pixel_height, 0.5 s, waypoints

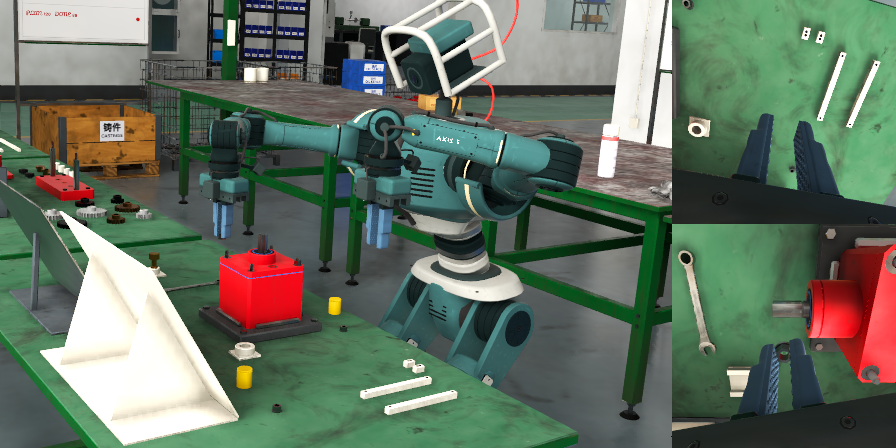R -218 486 1940, 0 100 0, 74 0 -67, 12. L 98 404 1613, -1 100 1, 56 1 -83, 20. Base. Camera 654, 1 23 97, 100 -6 0

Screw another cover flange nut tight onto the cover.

R227229195500477500488 L377239250 B500500500
